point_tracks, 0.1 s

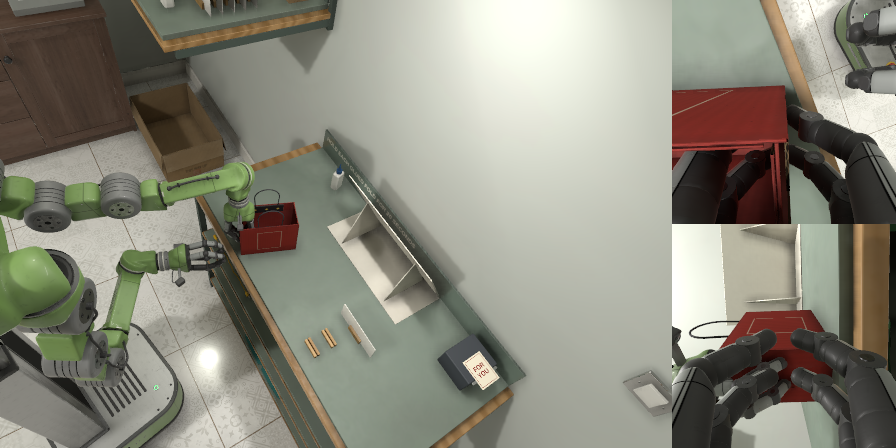R -366 94 1375, 95 -11 28, -17 56 81, 10, tips 19 -13 147, 18 13 147, -18 14 147, -18 -13 147. L -310 33 1418, -13 66 74, -98 4 -21, 0, tips 19 6 146, 18 -7 147, -18 -4 145, -18 7 146. Base. Camera 2108, 15 -57 -81
0: (178.3, 258.2, 1.342)
1: (218.3, 250.6, 1.363)
2: (218.8, 255.5, 1.388)
3: (0.019, -0.013, 0.147)
4: (0.018, 0.013, 0.147)
5: (-0.018, 0.014, 0.147)
6: (-0.018, -0.013, 0.147)
10: (238.0, 207.7, 1.330)
11: (236.0, 233.3, 1.416)
12: (242.3, 233.1, 1.420)
13: (0.019, 0.006, 0.146)
14: (0.018, -0.007, 0.147)
15: (-0.018, -0.004, 0.145)
16: (-0.018, 0.007, 0.146)
base: (0.000, 0.000, 0.000)

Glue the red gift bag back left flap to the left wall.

0: (178.3, 258.1, 1.342)
1: (218.3, 250.5, 1.363)
2: (218.8, 255.4, 1.388)
5: (-0.018, 0.013, 0.147)
6: (-0.018, -0.013, 0.146)
10: (237.0, 202.5, 1.340)
11: (234.2, 227.8, 1.427)
12: (240.4, 228.5, 1.429)
13: (0.019, -0.016, 0.134)
14: (0.018, 0.023, 0.130)
15: (-0.018, 0.028, 0.122)
16: (-0.018, -0.020, 0.131)
